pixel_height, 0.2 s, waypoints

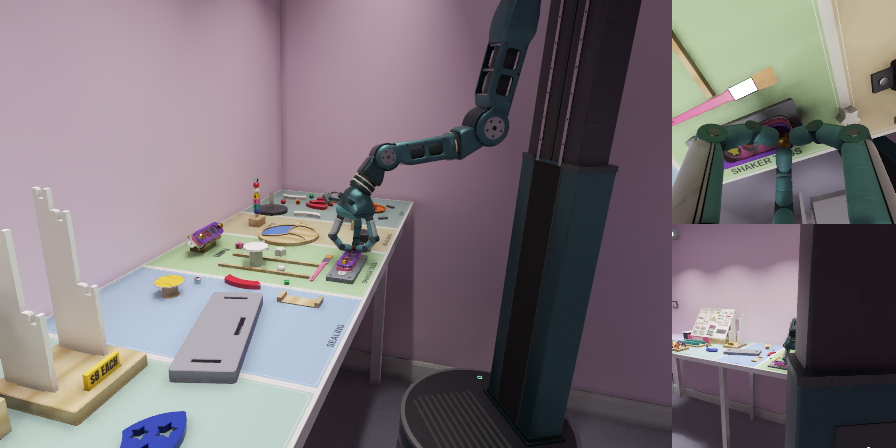R 57 400 1062, 1 100 0, 93 -1 37, 13, tips 0 -15 137, 13 8 137, -12 7 137. Base. Camera 428, 1 30 95, 100 -3 0

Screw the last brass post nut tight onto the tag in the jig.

R354249030500488501504t500498499i501501500m498501500 B500500500
